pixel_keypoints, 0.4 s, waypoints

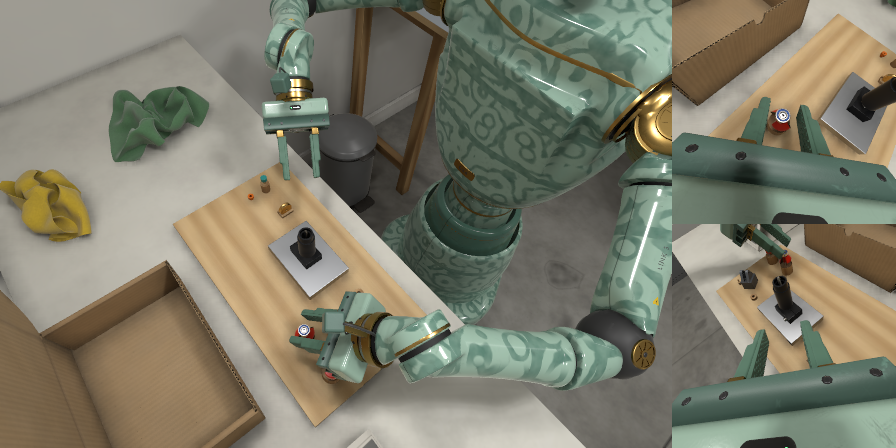R -61 -91 709, 9 99 6, -99 10 -8, 40. L -48 161 622, -74 8 67, 36 -79 49, 34. Base. Camera 697, 2 -52 -85

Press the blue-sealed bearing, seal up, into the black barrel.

R458318500 L529667501472640492464669509
